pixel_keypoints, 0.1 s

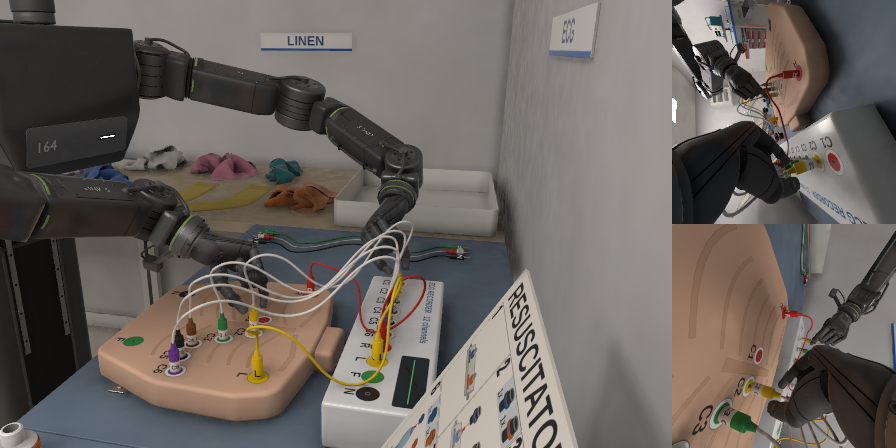R -118 113 788, 45 81 -39, 79 -16 59, 9, tips 13 24 104, 13 55 105, 6 37 57, -8 35 51, -18 33 46. L 95 66 876, 36 80 -47, 89 -15 43, 9, tips 12 -24 104, 13 -55 105, 6 -37 56, -8 -35 51, -18 -34 46. Base. Camera 431, 0 -95 -30

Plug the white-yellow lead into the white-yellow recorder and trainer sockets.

R385514500406622498426612502t500500500i500500500m499500504r500499503l501500504 L529471500567559501550564499t500500500i500500500m500500504r500500502l500501502 B500500500
